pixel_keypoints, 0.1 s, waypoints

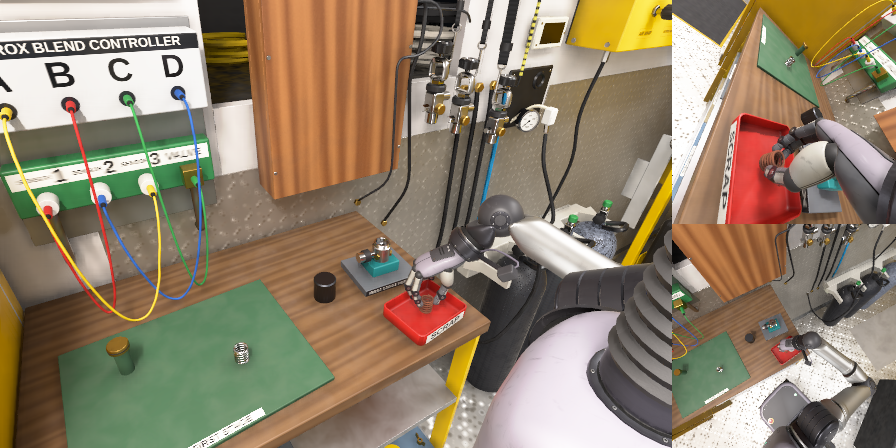R 168 139 732, -2 84 53, -100 -3 2, 17, tips 12 23 104, 20 52 105, 5 53 105, -8 36 47. Base. Camera 553, 3 -84 -54

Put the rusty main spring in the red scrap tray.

R598542510594619510582618510t501508498i499495499m500496499r500499501 B500500500
